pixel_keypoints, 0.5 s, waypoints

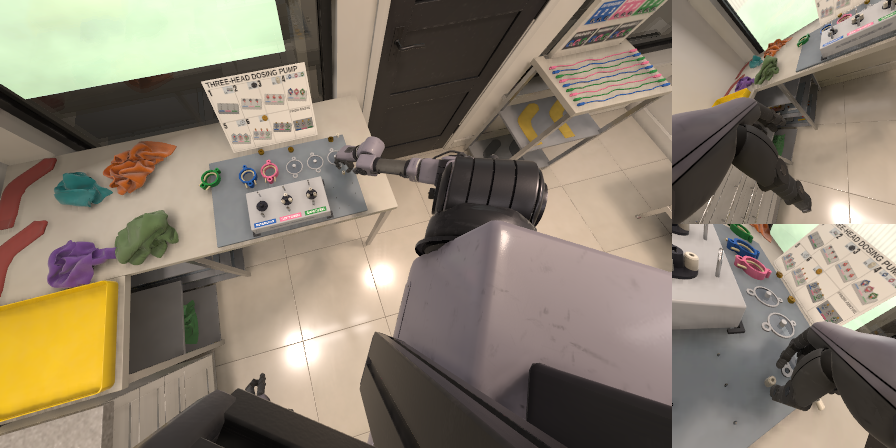R 36 -252 1011, -1 32 95, -82 -55 18, 14, tips 15 27 124, 22 66 126, 5 44 74, -11 40 66, -27 37 59. L -164 459 596, 0 32 95, 78 60 -20, 96, tips 15 12 123, 26 -105 124, 5 -106 125, -16 -106 122, -40 -102 103. Base. Camera 1732, 0 -31 -95

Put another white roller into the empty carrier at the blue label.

R508394514509419514505416511t500500500i500499500m500500500r500500499l500500500 L424790500 B500500500
